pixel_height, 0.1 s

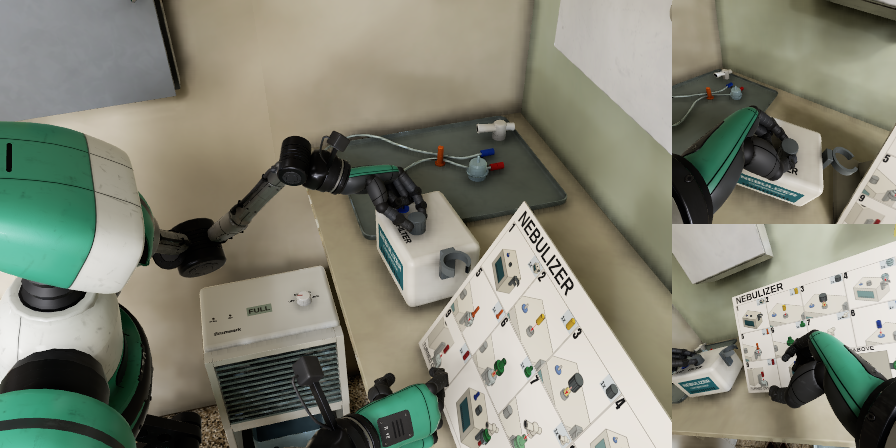R 50 723 556, 14 52 85, 98 -20 -4, 28, tips 15 17 125, 15 76 125, 6 44 74, -10 40 66, -21 39 60. L 82 729 888, 58 64 -50, -67 3 -75, 12, tips 17 -28 124, 16 -64 125, 7 -45 63, -10 -43 56, -22 -41 51. Base. Camera 867, -4 64 77, 100 7 0

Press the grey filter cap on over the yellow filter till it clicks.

R412376143500500500501t500500500i500500500m500500500r500500500l501500500 L414224123501500502488t502461481i507538480m500500500r500500500l500500500
